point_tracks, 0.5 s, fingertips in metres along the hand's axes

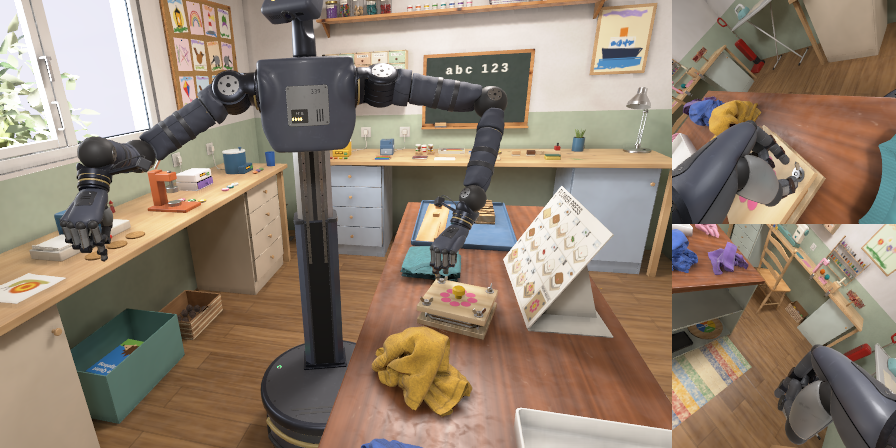R -486 65 878, 4 94 34, 6 33 -94, 0, tips 21 44 80, 17 48 125, 6 43 74, -10 40 66, -22 39 60. L 299 134 1189, 5 94 34, 79 -25 56, 8, tips 15 -30 125, 15 -63 126, 7 -44 74, -10 -40 66, -21 -39 60. Base. Camera 629, -5 -94 -34
0: (88.2, 198.7, 0.837)
1: (104.0, 252.1, 0.887)
2: (99.6, 255.9, 0.868)
3 thumb: (0.021, 0.044, 0.080)
4 index: (0.017, 0.048, 0.125)
5 middle: (0.006, 0.043, 0.074)
6 ring: (-0.010, 0.040, 0.066)
7 little: (-0.022, 0.039, 0.060)
10: (442.2, 230.8, 1.148)
11: (444.0, 268.8, 1.197)
12: (437.5, 272.0, 1.181)
13 thumb: (0.015, -0.030, 0.125)
14 index: (0.015, -0.063, 0.126)
15 middle: (0.007, -0.044, 0.074)
16 ring: (-0.010, -0.040, 0.066)
17 little: (-0.021, -0.039, 0.060)
base: (0.000, 0.000, 0.000)

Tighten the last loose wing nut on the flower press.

0: (88.1, 198.7, 0.838)
1: (103.9, 252.0, 0.888)
2: (99.5, 255.9, 0.869)
5 middle: (0.006, 0.044, 0.074)
6 ring: (-0.010, 0.040, 0.067)
10: (466.5, 218.5, 1.088)
11: (466.8, 259.3, 1.135)
12: (461.3, 262.0, 1.122)
13 thumb: (0.015, -0.033, 0.125)
14 index: (0.015, -0.060, 0.126)
15 middle: (0.006, -0.044, 0.074)
16 ring: (-0.010, -0.039, 0.065)
